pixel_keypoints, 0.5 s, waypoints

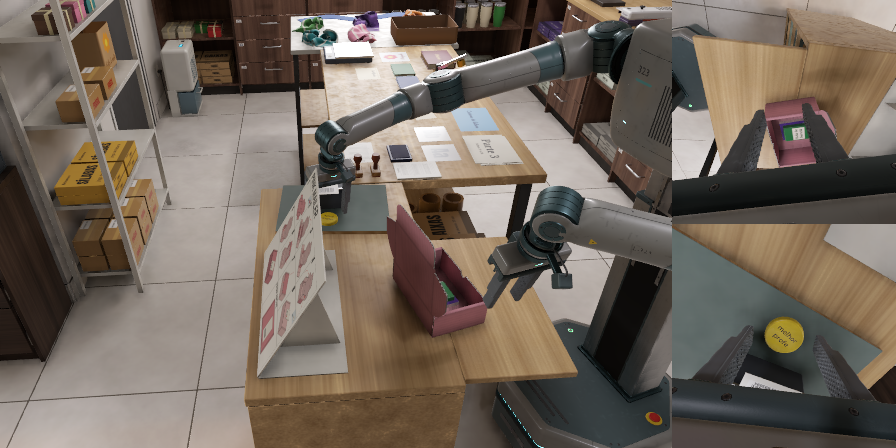R -20 -35 1574, -4 71 70, -93 22 -28, 82. L 323 141 1057, -8 60 79, -95 20 -25, 50. Base. Camera 938, -1 -81 -58

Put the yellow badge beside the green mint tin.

R492440509507481509474492509 L687556500649613500680600500 B500500500
